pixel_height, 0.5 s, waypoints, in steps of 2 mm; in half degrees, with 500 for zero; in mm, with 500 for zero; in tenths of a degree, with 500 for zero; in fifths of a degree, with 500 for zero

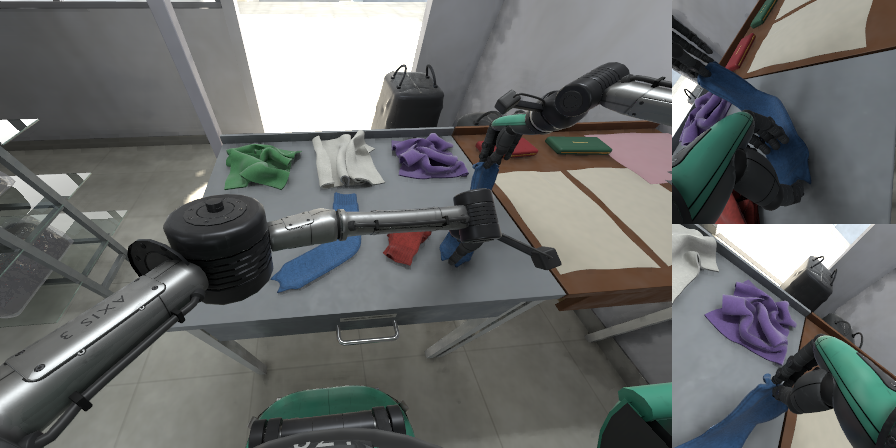R 365 340 475, 0 100 -3, 1 3 100, 0, tips 15 40 125, 23 51 126, 5 50 125, -12 47 122, -28 49 109. L 282 444 291, 1 100 1, -66 1 -75, 55, tips 15 -12 124, 21 -82 126, 4 -81 126, -13 -82 121, -28 -83 109. Base. Head -5 42. Camera 1266, 1 77 63, 100 -1 0

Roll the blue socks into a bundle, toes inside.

R486160463t503522491i497487494m500495497r500501500l500500500 L458249410500500500501t500500500i500499500m500500500r501500500l500500500 E500501
